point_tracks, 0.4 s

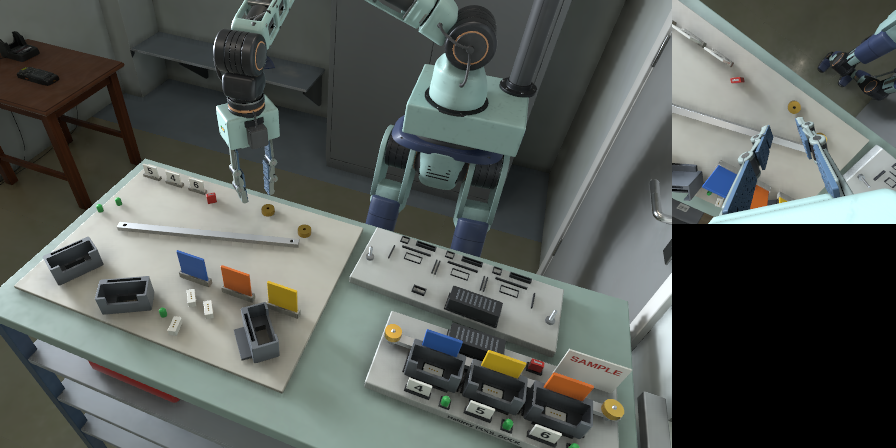R -160 -73 976, -3 71 70, 87 -32 37, 43. Base. Camera 1616, 5 -72 -70
0: (249.2, 135.9, 0.892)
1: (239.8, 191.0, 0.965)
2: (269.3, 181.6, 0.988)
base: (0.000, 0.000, 0.000)

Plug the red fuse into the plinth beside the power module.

0: (210.6, 127.2, 0.931)
1: (203.5, 179.7, 1.005)
2: (233.6, 172.8, 1.025)
